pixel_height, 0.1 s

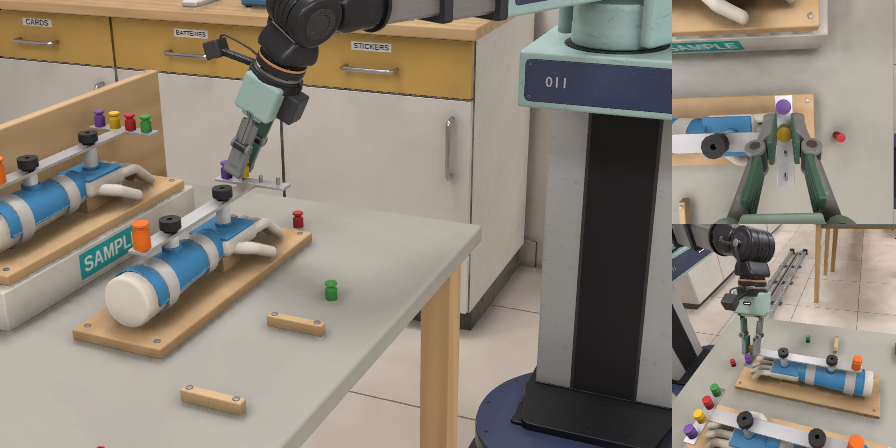R -135 409 1264, -40 90 19, 43 0 90, 14. Camera 516, -1 37 93, 100 2 0

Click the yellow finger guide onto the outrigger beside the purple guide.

R240167099500500500486
